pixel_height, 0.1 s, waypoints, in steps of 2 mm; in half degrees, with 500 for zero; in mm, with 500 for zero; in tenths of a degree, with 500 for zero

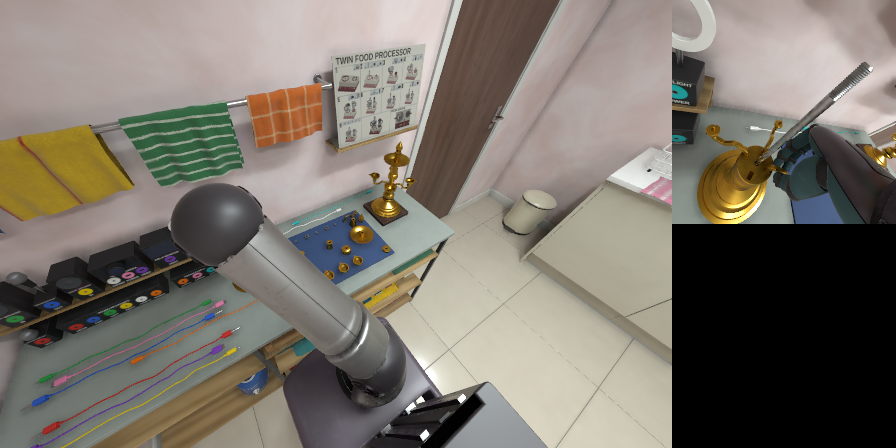R -315 669 475, -8 100 1, 3 -1 100, 4, tips 15 36 124, 24 55 126, 6 56 125, -10 43 56, -22 42 51. Base. Camera 1655, 0 74 68, 100 0 0

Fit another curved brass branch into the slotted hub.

R248249493500474501496t501509497i499496499m500497499r500499500l500500500 B500500500
